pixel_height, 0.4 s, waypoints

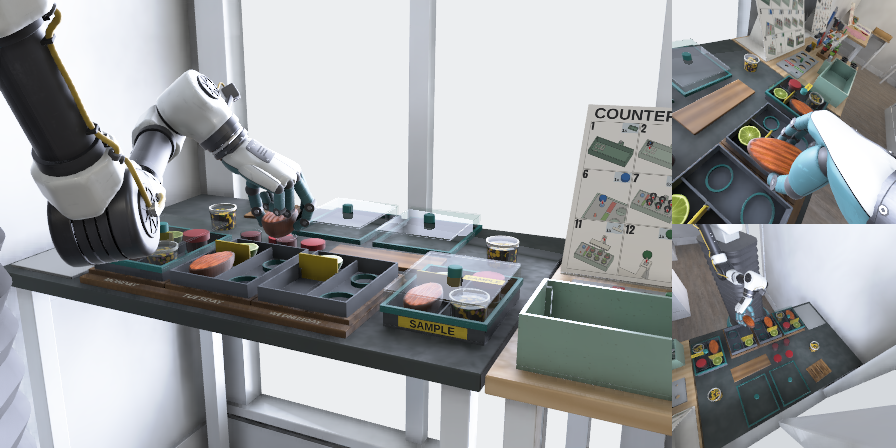R -89 312 1085, 6 97 25, 97 0 -23, 41, tips 15 18 125, 24 74 126, 6 74 125, -10 41 64, -22 39 58. Base. Camera 439, -1 28 96, 100 2 0

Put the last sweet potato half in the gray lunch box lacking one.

R291236104500518500485t501503499i500498500m500499500r500500499l500500499 B500500500
